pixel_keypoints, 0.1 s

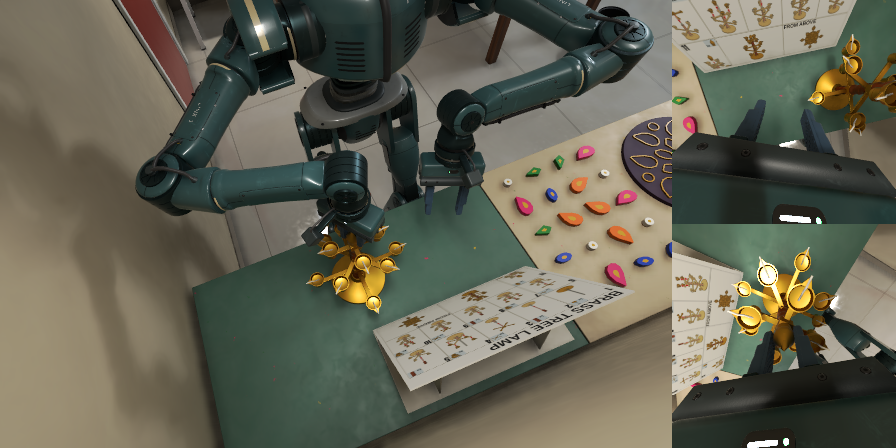R 34 24 713, 9 44 89, -84 -45 31, 27. L 221 -34 746, 7 72 69, -99 -1 11, 50. Base. Camera 913, -9 -44 -89

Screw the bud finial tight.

R513472501518523505513511497 L614400500
